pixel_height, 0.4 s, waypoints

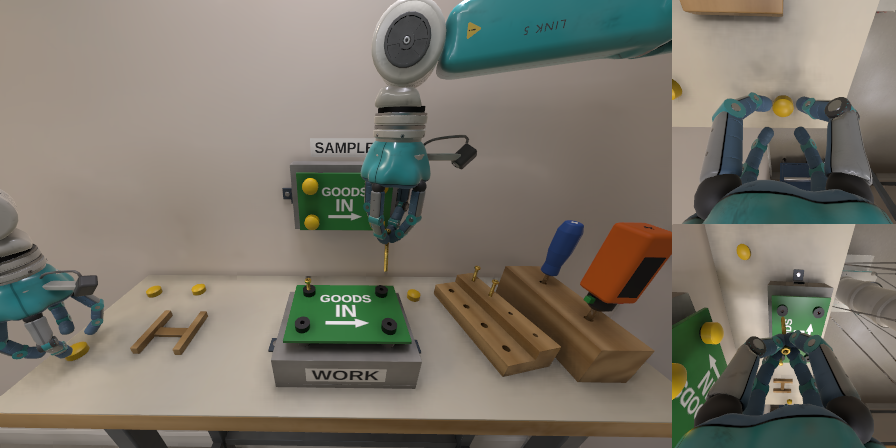R 76 149 288, 0 100 -1, -69 0 -73, 0, tips 0 -4 123, 6 0 123, 0 8 124, -6 0 123. L -425 311 242, 0 100 1, 70 0 -71, 40, tips 0 27 123, 27 0 123, 0 -27 123, -27 0 123. Base. Head 0 25. Camera 349, 0 42 91, 100 0 0

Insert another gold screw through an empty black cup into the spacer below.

R385244180500504500500t500510495i487502492m500483491r512502493 L064337038499500500499t500500501i500500500m500501500r500500500 B500500501 E500500
